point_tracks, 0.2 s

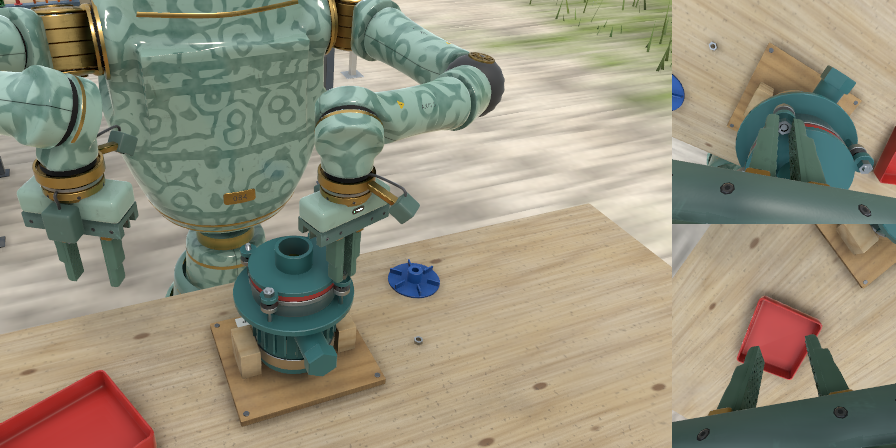R -286 56 723, -4 81 59, 99 13 -10, 42. L 8 59 808, -3 82 57, -77 34 -53, 12. Base. Camera 720, 4 -81 -58
0: (73.6, 185.2, 0.653)
1: (70.1, 266.9, 0.726)
2: (119.4, 273.8, 0.720)
10: (344.8, 190.8, 0.739)
11: (331.8, 272.0, 0.800)
12: (350.4, 262.8, 0.817)
base: (0.000, 0.000, 0.000)

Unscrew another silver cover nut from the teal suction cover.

0: (73.4, 185.4, 0.652)
1: (69.9, 267.1, 0.726)
2: (119.3, 274.0, 0.720)
10: (344.7, 190.8, 0.739)
11: (338.5, 271.8, 0.800)
12: (344.1, 263.1, 0.815)
